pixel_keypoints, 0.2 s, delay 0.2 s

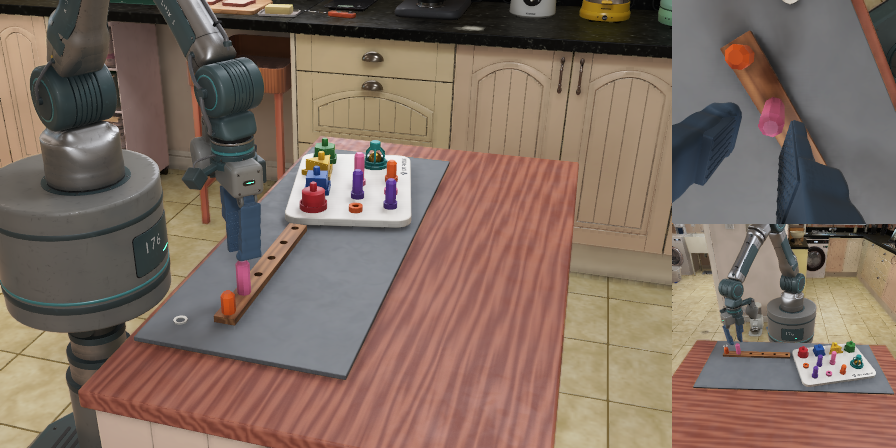R -150 31 1230, 1 90 44, -45 -39 80, 32. Base. Camera 669, 0 -90 -44

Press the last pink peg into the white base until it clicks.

R399439508 B500500500
